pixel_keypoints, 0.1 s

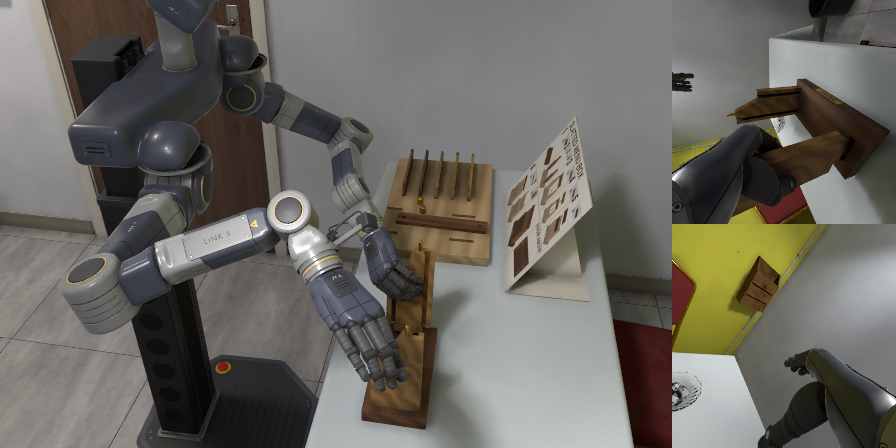R 53 192 949, 24 94 23, 45 10 -89, 96, tips 15 -12 123, 21 106 124, 4 106 125, -13 107 122, -28 104 102. L 153 138 1408, 77 60 23, 25 -61 75, 13, tips 15 -30 125, 21 -59 125, 4 -57 125, -12 -55 121, -28 -54 109. Base. Camera 1084, -3 -81 -58

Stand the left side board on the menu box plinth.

Rt500500500r500500500l500500500 L528548499573593497570604504t495482494i500508497m500507497r500503499l500500500 B500500500
